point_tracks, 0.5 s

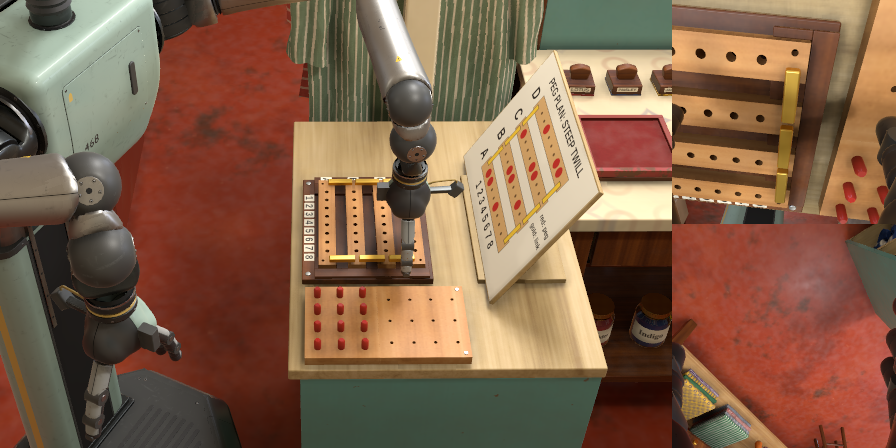R -265 205 1284, -1 74 68, 44 -60 67, 126, tips 0 -75 145, 23 74 147, 0 74 147, -23 74 147. L 121 25 1809, -2 69 72, 2 72 -69, 126, tips 0 71 146, 23 -103 129, 0 -73 147, -23 -100 131. Base. Camera 1300, 1 -74 -67
0: (114.5, 320.4, 1.202)
1: (92.7, 425.8, 1.235)
2: (159.0, 344.5, 1.332)
3: (0.000, -0.075, 0.145)
4: (0.023, 0.074, 0.147)
5: (0.000, 0.074, 0.147)
6: (-0.023, 0.074, 0.147)
10: (407.2, 188.8, 1.722)
11: (405.5, 267.2, 1.758)
12: (399.8, 208.0, 1.859)
13: (0.000, 0.071, 0.146)
14: (0.023, -0.103, 0.129)
15: (0.000, -0.073, 0.147)
16: (-0.023, -0.100, 0.131)
base: (0.000, 0.000, 0.000)

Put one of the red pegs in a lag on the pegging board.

0: (114.4, 320.3, 1.203)
1: (92.6, 425.7, 1.235)
2: (158.9, 344.4, 1.332)
10: (404.6, 190.0, 1.720)
11: (404.5, 267.3, 1.758)
12: (395.3, 210.2, 1.855)
13: (0.000, 0.069, 0.145)
14: (0.023, -0.103, 0.128)
15: (0.000, -0.066, 0.146)
16: (-0.023, -0.103, 0.129)
